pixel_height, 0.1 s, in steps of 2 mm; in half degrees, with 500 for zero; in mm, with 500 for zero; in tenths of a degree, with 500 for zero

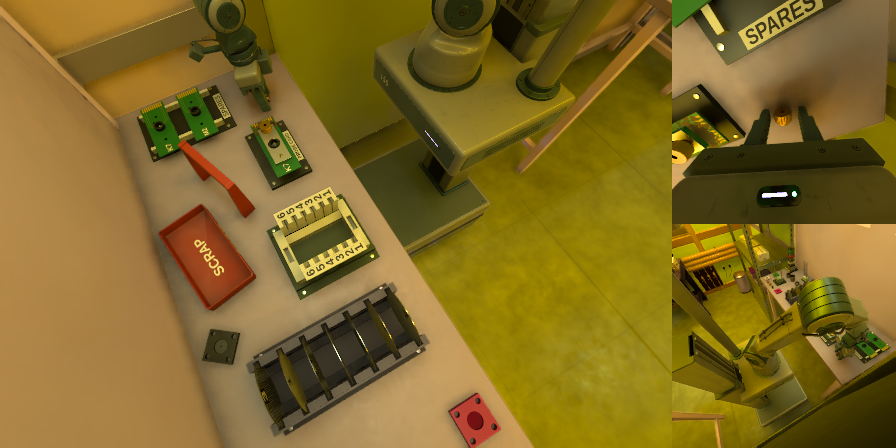R -188 576 553, 10 99 3, -15 -2 99, 40. Base. Camera 1440, -3 93 37, 100 4 0

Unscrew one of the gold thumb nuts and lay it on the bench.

R262096433503499482500
